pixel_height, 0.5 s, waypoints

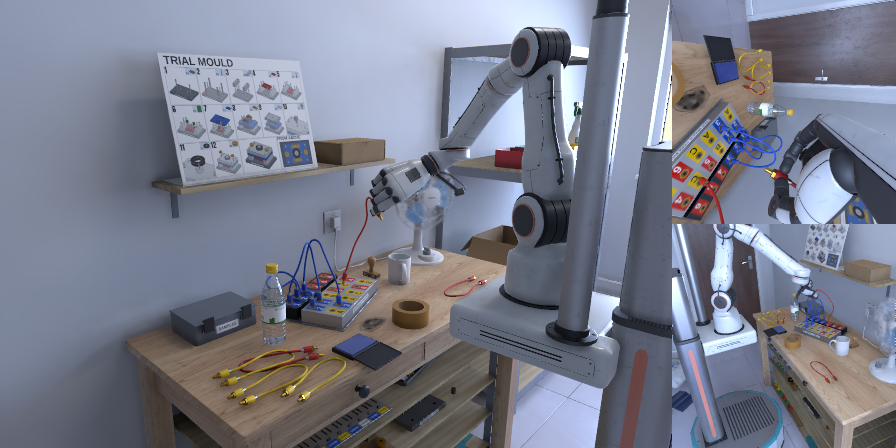R 117 335 1452, -62 63 48, -58 5 -81, 0, tips 26 51 155, 27 79 158, 9 64 89, -14 62 79, -32 59 72. Base. Camera 641, 0 25 97, 100 0 0

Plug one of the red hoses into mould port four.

R375198345t502519489i501486493m500501500r500500499l500500500 B500500500
